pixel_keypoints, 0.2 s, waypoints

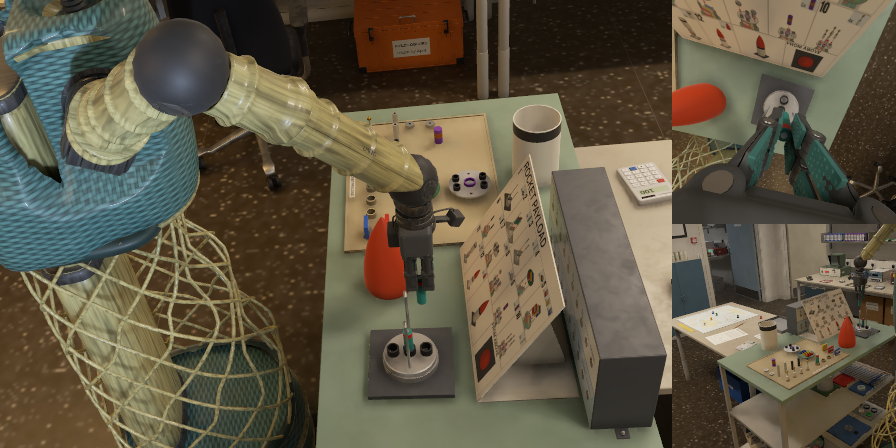R 153 98 1501, 13 73 67, -6 68 -73, 14. Base. Camera 1349, -13 -73 -67

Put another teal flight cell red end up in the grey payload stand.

R581560539585619533585631540 B500500500
